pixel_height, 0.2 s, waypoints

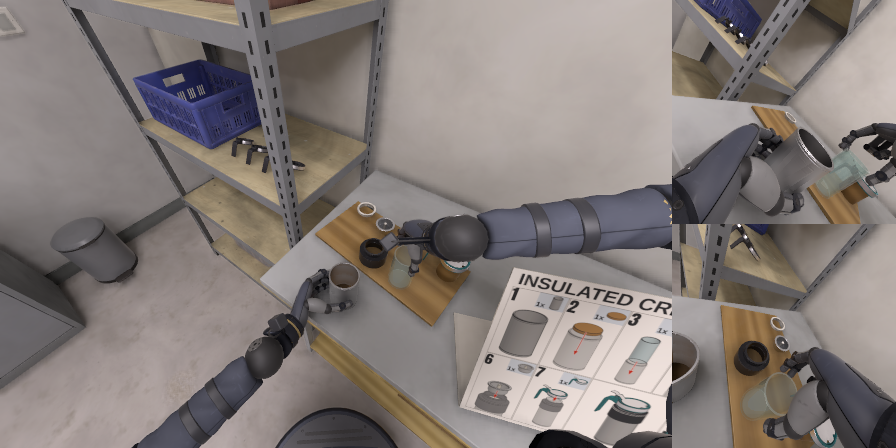R 169 495 347, 0 100 0, -5 0 100, 70, tips 15 4 125, 24 89 126, 6 89 125, -10 40 66, -22 39 59. L 13 565 300, 93 19 30, 31 0 -95, 67, tips 15 -7 124, 21 -88 126, 4 -89 125, -13 -87 122, -27 -86 109. Camera 615, 0 74 67, 100 0 0

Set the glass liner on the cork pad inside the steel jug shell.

R407255120500501500483t500510500i500490500m500494500r500500500l500500500 L341287050500499501486t500496500i500501500m500501500r500501500l500500500
